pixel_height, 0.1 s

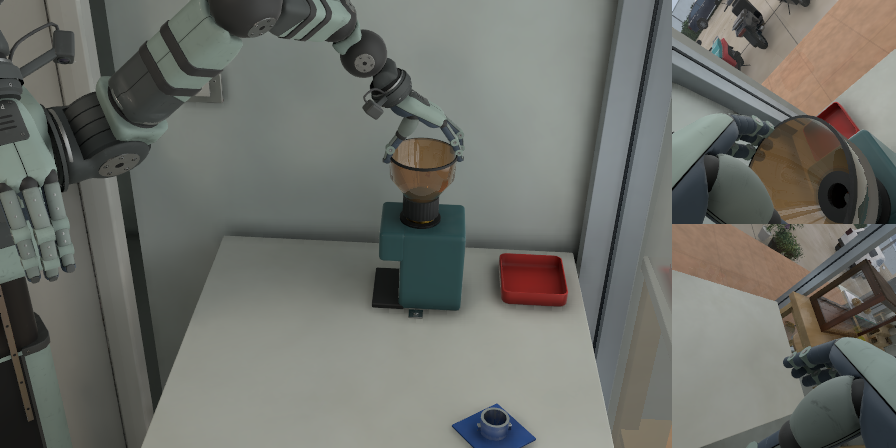R -252 409 642, 0 100 0, 54 0 -84, 81, tips 13 -10 103, 18 89 104, 3 90 105, -11 90 102. L 134 670 1271, 0 100 0, -99 0 -11, 81, tips 13 20 97, 19 -95 101, 3 -94 102, -10 -91 101. Base. Camera 932, 0 53 85, 100 1 0

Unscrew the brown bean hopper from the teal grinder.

R042234524 L424156263500444500500t498497501i498511503m500503500r501501500 B500500500
